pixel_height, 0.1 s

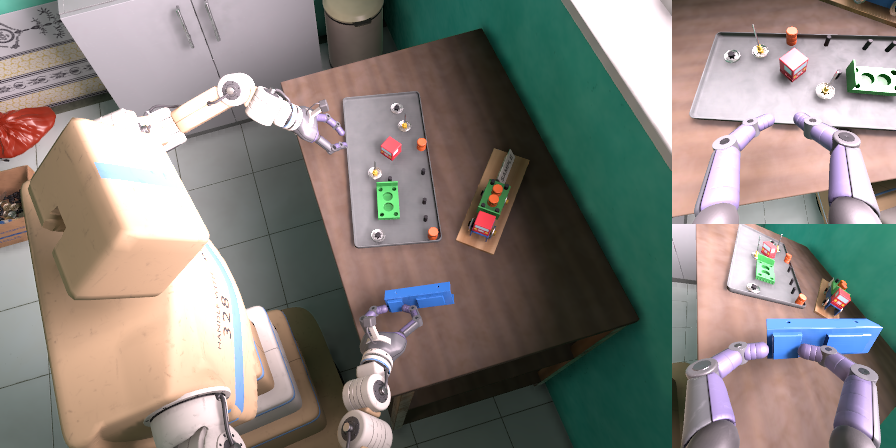R 51 1175 369, 28 45 85, 92 -36 -11, 30, tips 0 -24 130, 0 23 131. L -65 1182 804, 68 73 10, 15 0 -99, 22, tips 0 19 146, 0 -19 146. Base. Camera 1257, -6 90 43, 100 6 0

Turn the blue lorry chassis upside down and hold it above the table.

R389310071515516524470t500511495i500481490 L340137075500500500501i500500500 B500500500
